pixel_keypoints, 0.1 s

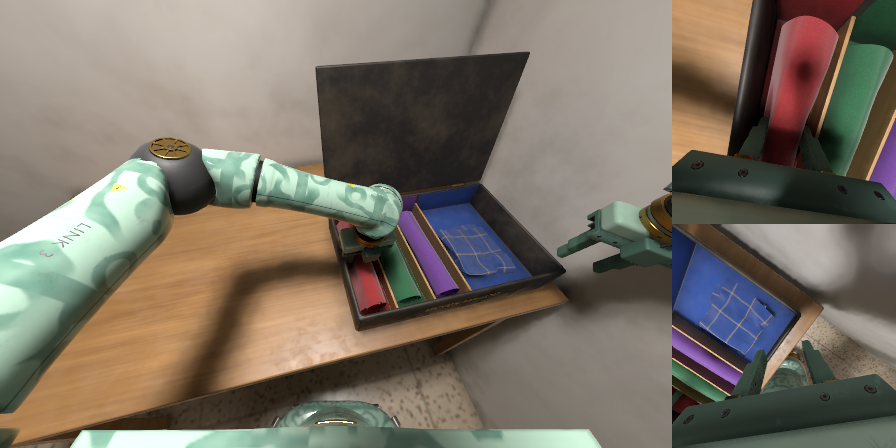R 461 64 418, 0 50 86, 86 43 -26, 49. L 60 79 561, -5 49 87, 97 -17 16, 42. Base. Head 0 50. Camera 530, 0 -64 -77

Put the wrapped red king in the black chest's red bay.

R825502500 L530515507532544505512550507 E499500
